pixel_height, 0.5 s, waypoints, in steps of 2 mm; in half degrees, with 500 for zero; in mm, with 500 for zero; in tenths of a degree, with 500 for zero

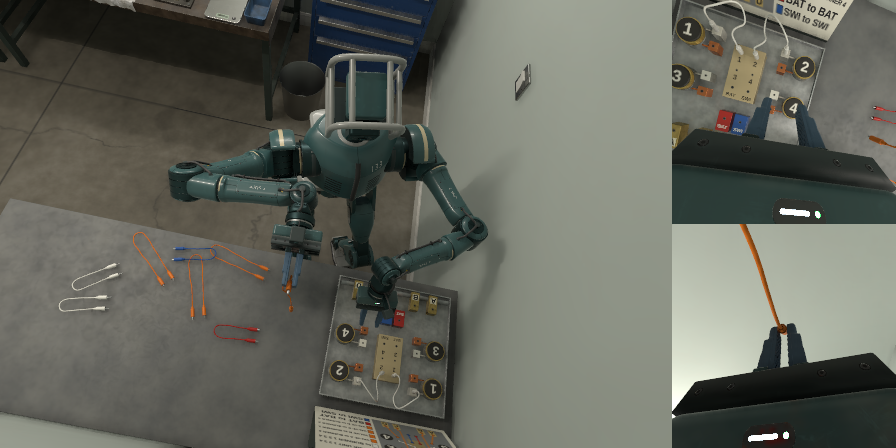R 6 874 253, -12 3 -99, 99 0 -12, 11. L 248 1203 233, -5 88 -48, -99 0 11, 35. Base. Camera 2203, 11 91 41, 99 -12 0

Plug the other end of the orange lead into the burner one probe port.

R289280664500500500490 L322300479486512503497 B500500500
